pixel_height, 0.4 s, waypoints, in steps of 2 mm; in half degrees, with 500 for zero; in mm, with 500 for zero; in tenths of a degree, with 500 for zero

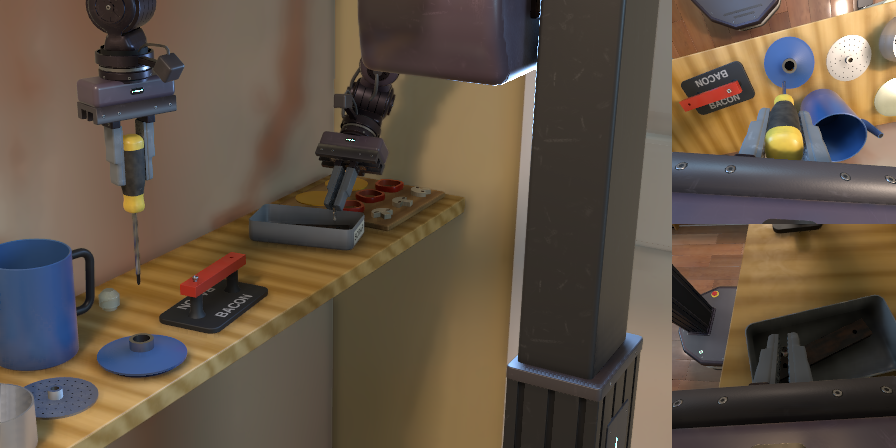R 2 582 1753, -30 69 -66, -91 0 41, 8. L -251 401 1320, 0 100 0, -76 0 -65, 28. Base. Camera 1500, 0 33 94, 100 -1 0

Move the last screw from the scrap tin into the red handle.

R282200479499500500492 L130171549500500500472 B500500500
